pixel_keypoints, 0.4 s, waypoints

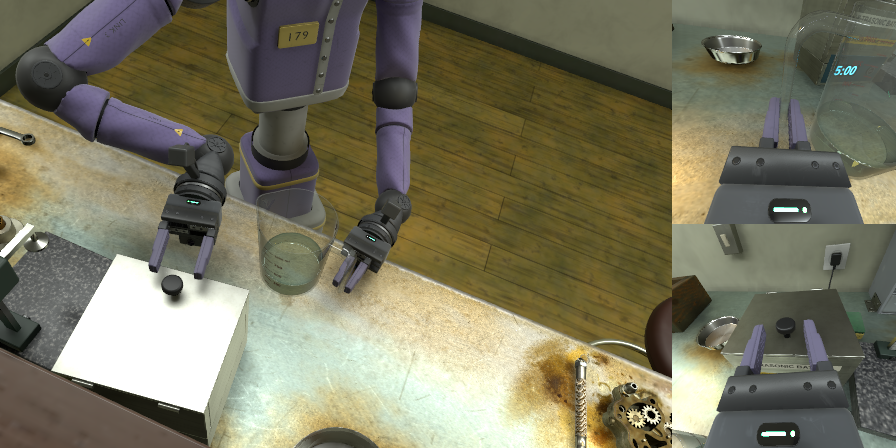R -196 51 692, -11 82 -57, -98 -17 -6, 44. L 14 90 871, -48 66 -57, -86 -47 18, 10. Camera 802, 15 -58 -80

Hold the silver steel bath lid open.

R362473490364596490313583490 L541508500502579499513589501
